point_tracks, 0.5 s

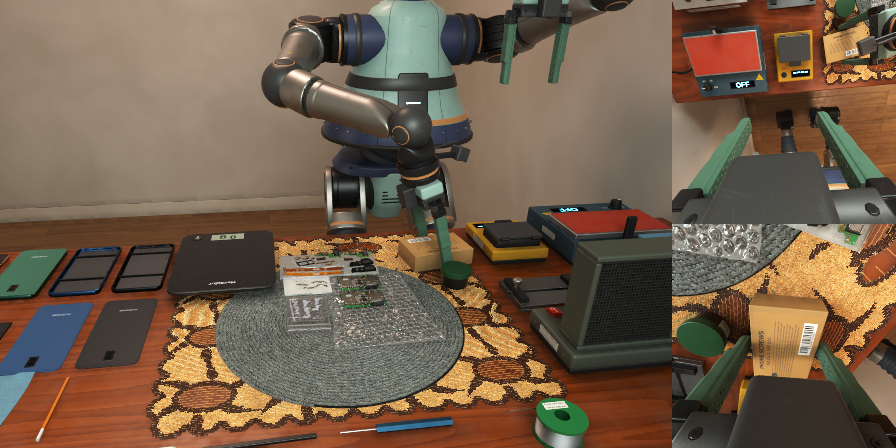R 176 40 928, 25 84 47, -29 -40 87, 80. L 342 -261 918, -1 92 40, -99 5 -13, 80. Camera 1186, 1 -92 -40
0: (421.6, 186.3, 0.872)
1: (446.8, 257.9, 0.885)
2: (421.1, 233.6, 0.972)
10: (539.6, 1.8, 0.870)
11: (501.7, 75.9, 0.911)
12: (554.9, 75.1, 0.924)

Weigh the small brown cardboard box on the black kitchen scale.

0: (421.7, 186.3, 0.873)
1: (446.5, 257.2, 0.887)
2: (422.1, 234.5, 0.970)
10: (539.6, 1.8, 0.870)
11: (501.6, 75.9, 0.912)
12: (554.8, 75.1, 0.924)
